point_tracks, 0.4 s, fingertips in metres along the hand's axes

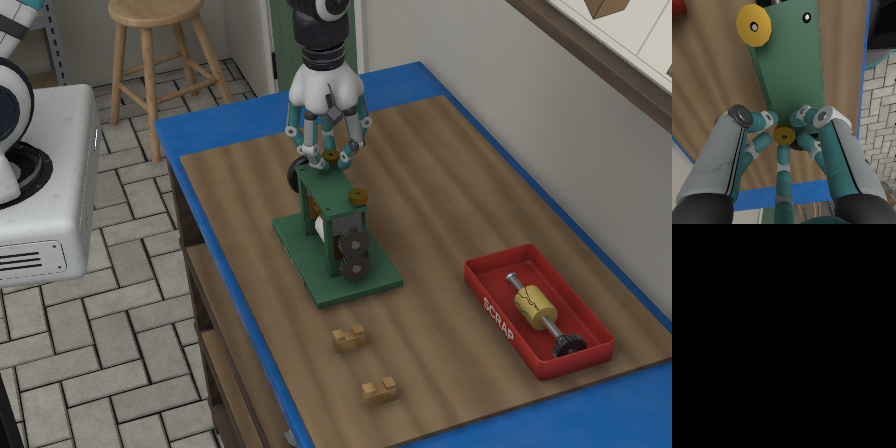R -7 -102 1580, 6 81 58, -68 -39 62, 34, tips 0 -25 147, 24 -8 147, 14 20 147, -15 20 147, -24 -8 146. Base. Camera 986, -6 -81 -58
0: (324.8, 79.4, 1.511)
1: (343.0, 159.3, 1.564)
2: (317.8, 146.4, 1.597)
3 thumb: (0.000, -0.025, 0.147)
4 index: (0.024, -0.008, 0.147)
5 middle: (0.014, 0.020, 0.147)
6 ring: (-0.015, 0.020, 0.147)
7 little: (-0.024, -0.008, 0.146)
base: (0.000, 0.000, 0.000)

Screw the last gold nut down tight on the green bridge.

0: (324.6, 78.7, 1.511)
1: (347.5, 151.0, 1.580)
2: (312.6, 153.2, 1.581)
3 thumb: (0.000, -0.022, 0.147)
4 index: (0.022, -0.007, 0.147)
5 middle: (0.013, 0.018, 0.147)
6 ring: (-0.013, 0.019, 0.147)
7 little: (-0.022, -0.007, 0.146)
